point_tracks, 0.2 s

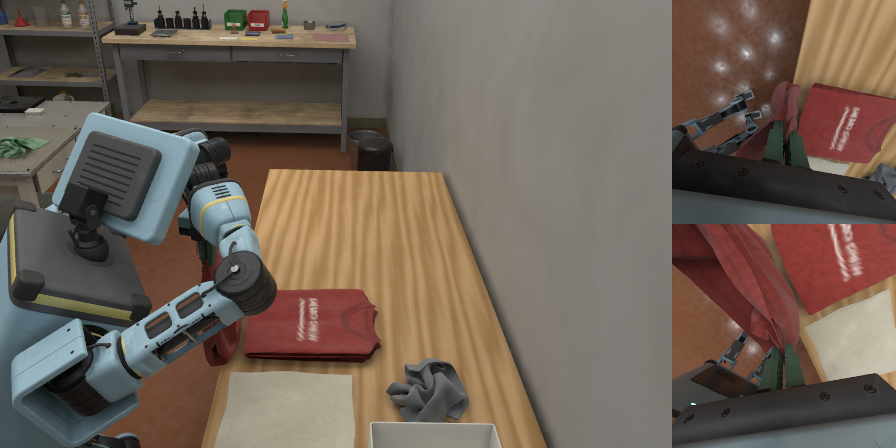R -302 85 1360, -3 87 49, 97 14 -19, 6. L -314 3 1539, -2 87 49, 100 4 -2, 5. Base. Camera 1041, 2 -87 -49
0: (203.2, 214.4, 1.300)
1: (202.6, 257.9, 1.362)
2: (212.7, 259.5, 1.357)
10: (214.5, 183.9, 1.480)
11: (222.8, 224.4, 1.539)
12: (213.5, 224.1, 1.539)
base: (0.000, 0.000, 0.000)

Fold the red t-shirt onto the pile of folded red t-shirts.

0: (203.2, 214.3, 1.300)
1: (202.8, 257.9, 1.362)
2: (212.4, 259.4, 1.357)
10: (214.4, 183.8, 1.480)
11: (221.8, 224.3, 1.539)
12: (214.4, 224.0, 1.539)
base: (0.011, -0.005, 0.000)
